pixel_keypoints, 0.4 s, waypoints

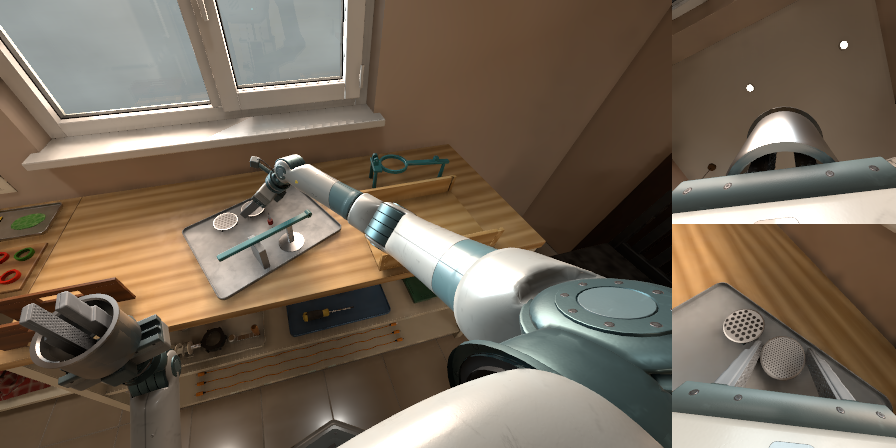R -288 -64 942, -63 34 70, 34 -69 64, 78. L -340 104 329, 0 -68 -73, -87 36 -33, 22. Base. Camera 675, 0 -68 -73

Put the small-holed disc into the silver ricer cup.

R425409413401449421416426419 L276681499 B500500500
